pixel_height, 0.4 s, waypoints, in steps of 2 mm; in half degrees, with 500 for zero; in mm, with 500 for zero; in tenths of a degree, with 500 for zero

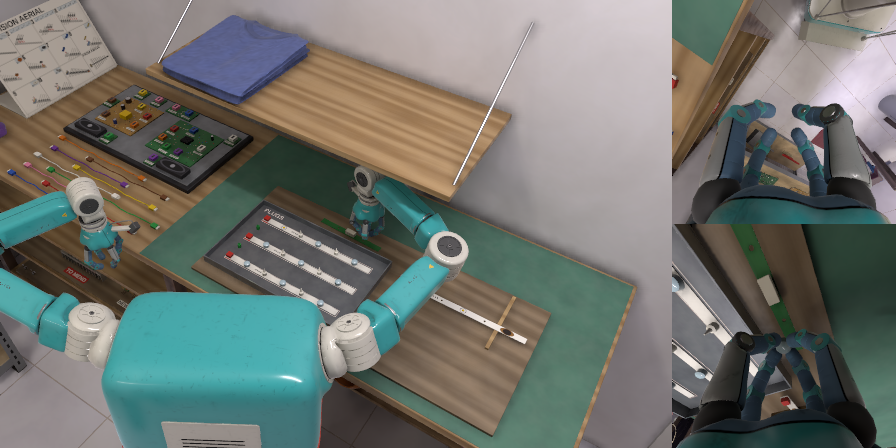R 119 1234 1183, 0 100 0, 97 0 -23, 12, tips 0 -14 122, 13 0 122, 0 12 122, -13 0 122. L -539 1169 1009, 0 100 0, 80 0 -61, 29, tips 0 21 123, 21 0 123, 0 -21 123, -21 0 123. Base. Camera 2116, 2 71 70, 100 -3 0

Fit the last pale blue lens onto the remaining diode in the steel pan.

R312222441500500500488t500508496i488500494m500488494r513500493 L106259473500500500501t500500500i500500500m500499500r500500500 B500500500
